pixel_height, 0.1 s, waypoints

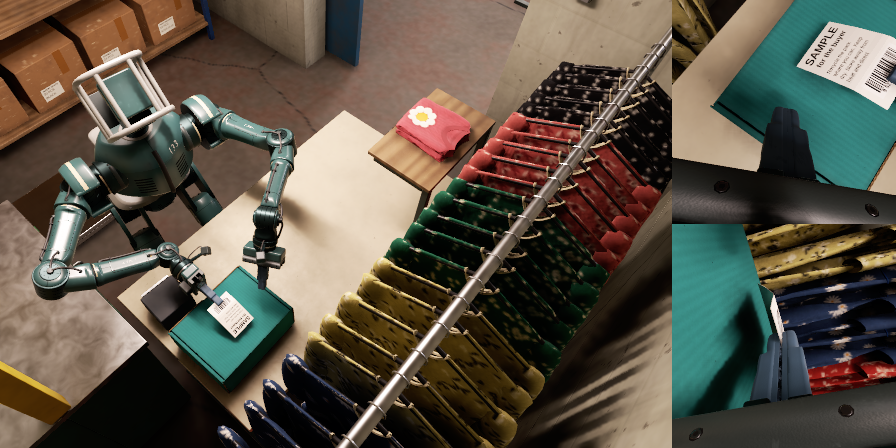R -302 1326 576, 76 17 -62, 13 -98 -12, 0. L -176 1296 618, -9 83 -55, -96 6 26, 0. Base. Camera 1501, 2 84 54, 100 -3 0

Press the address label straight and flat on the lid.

R218302172500500500503 L255294200500503497500 B499500500
